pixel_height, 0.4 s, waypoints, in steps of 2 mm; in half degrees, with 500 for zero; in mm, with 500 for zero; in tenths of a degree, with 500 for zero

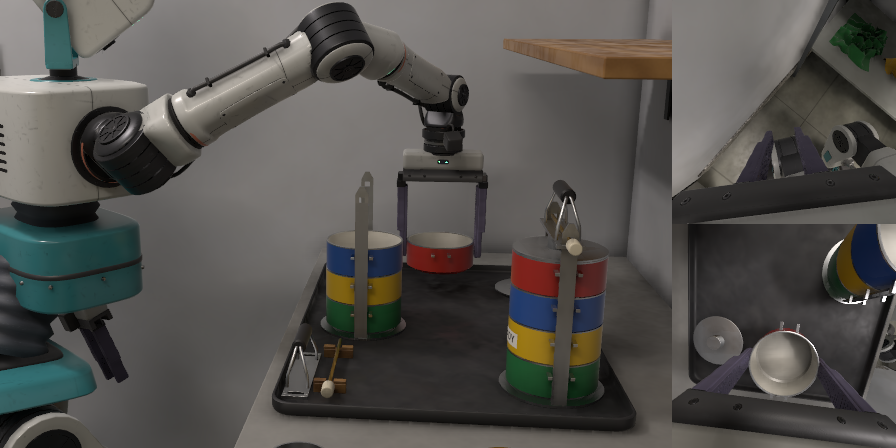R 177 367 1346, 0 100 1, -100 0 10, 112. L -436 676 1528, 36 93 5, 64 -21 -74, 40. Base. Camera 1265, 0 24 97, 100 0 0

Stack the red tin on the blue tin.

R431181513499503500490 L114372294500500500500 B500500500
